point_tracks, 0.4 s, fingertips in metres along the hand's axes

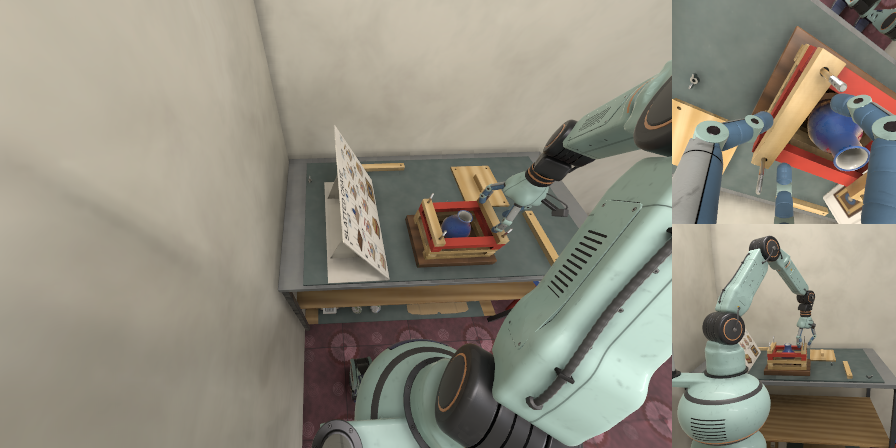R 477 -30 697, -2 53 85, -100 1 -4, 75, tips 0 -21 147, 50 29 147, -50 29 147. Base. Camera 737, 0 -54 -84
0: (527.7, 185.4, 0.595)
1: (514.3, 212.3, 0.698)
2: (482.6, 212.7, 0.695)
3 thumb: (0.000, -0.021, 0.147)
4 index: (0.050, 0.029, 0.147)
5 middle: (-0.050, 0.029, 0.147)
base: (0.000, 0.000, 0.000)

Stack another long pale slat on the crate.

0: (540.9, 178.7, 0.548)
1: (526.8, 214.6, 0.641)
2: (489.6, 203.0, 0.660)
